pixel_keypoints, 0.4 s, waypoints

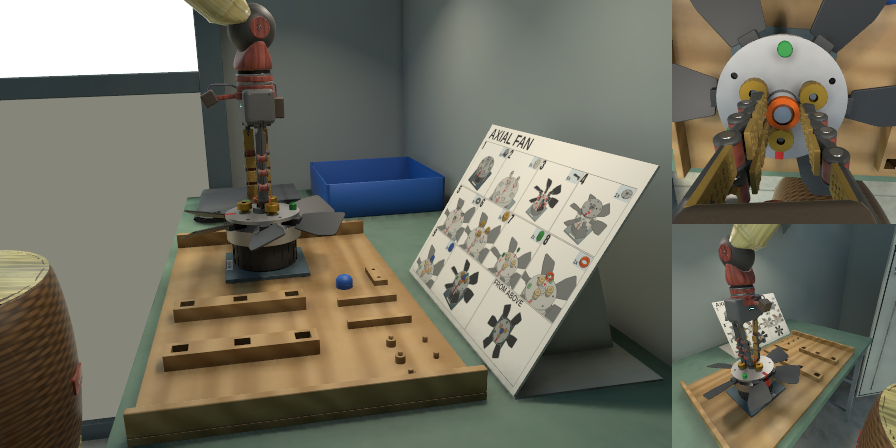R -136 -63 1054, 2 96 27, 27 25 -93, 30. Base. Camera 387, -3 -96 -28

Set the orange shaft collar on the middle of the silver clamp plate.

R421348500422442506428452493 B500500500
